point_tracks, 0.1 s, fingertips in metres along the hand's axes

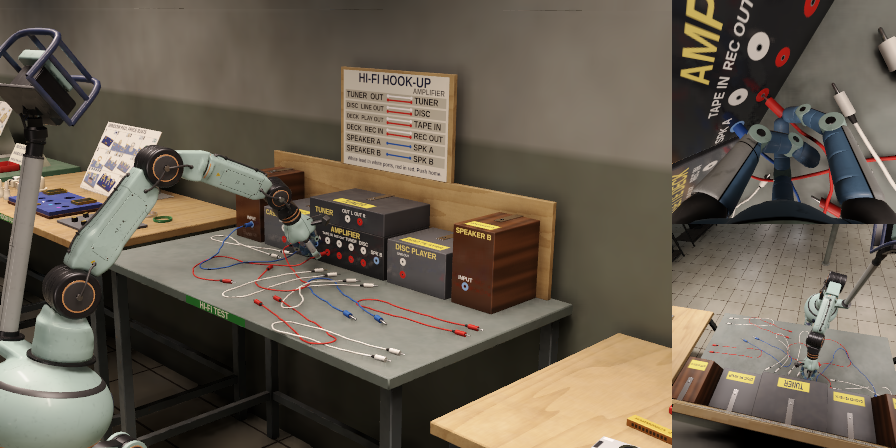R -58 87 2568, 43 69 59, -58 71 -40, 13, tips 0 29 102, 8 2 143, -7 0 142. Base. Camera 745, 0 -97 -24
0: (296.3, 224.6, 2.497)
1: (318.4, 248.7, 2.574)
2: (311.7, 256.9, 2.561)
3 thumb: (0.000, 0.029, 0.102)
4 index: (0.008, 0.002, 0.143)
5 middle: (-0.007, 0.000, 0.142)
base: (0.000, 0.000, 0.000)

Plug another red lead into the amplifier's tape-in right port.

0: (296.2, 225.2, 2.496)
1: (319.0, 248.2, 2.574)
2: (312.7, 256.3, 2.563)
3 thumb: (0.000, 0.028, 0.102)
4 index: (-0.003, 0.000, 0.137)
5 middle: (0.008, -0.003, 0.133)
